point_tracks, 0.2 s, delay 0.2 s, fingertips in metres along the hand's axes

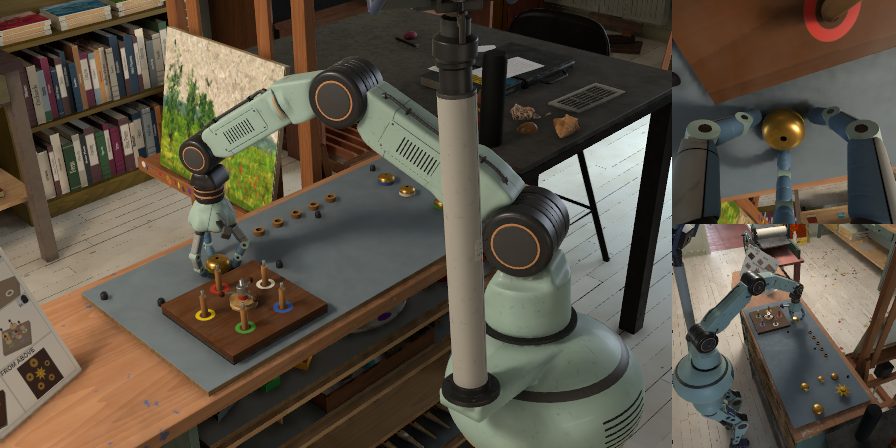R -244 77 1814, 3 86 50, -100 -1 8, 61, tips 0 -38 147, 34 19 147, -33 19 147. Base. Camera 1877, -3 -87 -49
0: (210.3, 209.4, 1.753)
1: (235.7, 260.5, 1.811)
2: (197.0, 260.0, 1.817)
3 thumb: (0.000, -0.038, 0.147)
4 index: (0.034, 0.019, 0.147)
5 middle: (-0.033, 0.019, 0.147)
base: (0.000, 0.000, 0.000)

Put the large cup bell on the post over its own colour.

0: (210.5, 209.7, 1.754)
1: (232.4, 260.7, 1.811)
2: (200.6, 260.3, 1.817)
3 thumb: (0.000, -0.029, 0.147)
4 index: (0.027, 0.016, 0.147)
5 middle: (-0.027, 0.015, 0.147)
